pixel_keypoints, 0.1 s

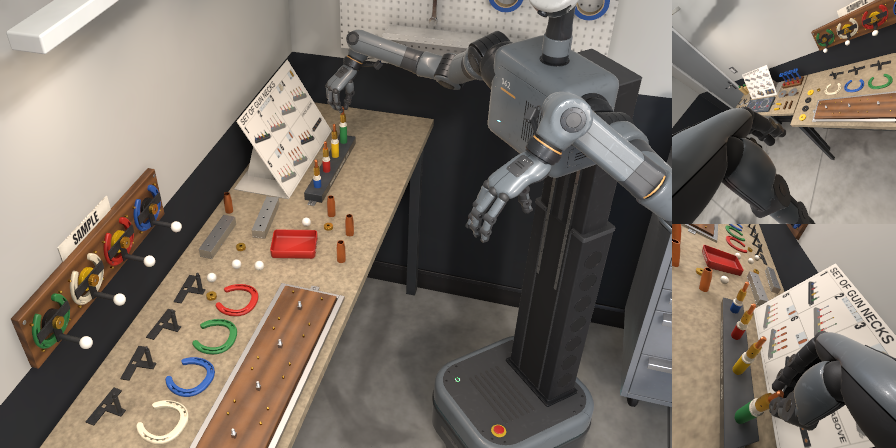R 19 -390 2551, 4 78 62, -83 37 -42, 5, tips 17 32 124, 24 55 125, 6 53 125, -13 40 67. L 307 -14 1421, 3 78 63, 90 -30 33, 96, tips 17 13 122, 29 -106 123, 6 -107 125, -18 -107 121. Base. Camera 2318, -3 -78 -63

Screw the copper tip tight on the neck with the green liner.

R503277500507323499504326500t502514495i500495497m500496496r500500498 L671408500 B500500500
